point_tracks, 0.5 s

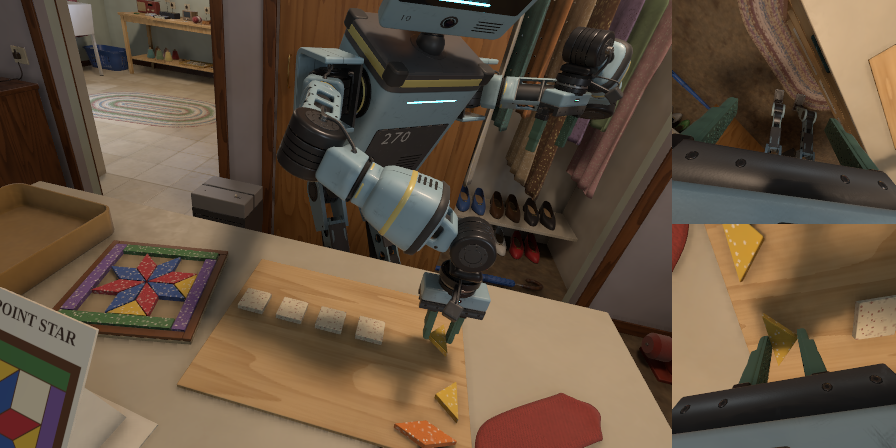R 195 207 712, -12 84 53, -98 -18 7, 33. L 495 -189 882, -11 84 52, -85 19 -49, 110. Base. Camera 1362, 11 -84 -53
0: (455.6, 284.5, 0.649)
1: (451.5, 335.1, 0.710)
2: (423.6, 329.5, 0.714)
10: (568.1, 90.1, 0.820)
11: (529.3, 145.2, 0.850)
12: (561.0, 140.4, 0.915)
base: (0.000, 0.000, 0.000)

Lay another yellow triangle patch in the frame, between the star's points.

0: (382.9, 259.1, 0.669)
1: (383.6, 307.2, 0.737)
2: (359.9, 308.8, 0.726)
10: (567.9, 90.0, 0.819)
11: (529.1, 145.1, 0.850)
12: (560.8, 140.3, 0.914)
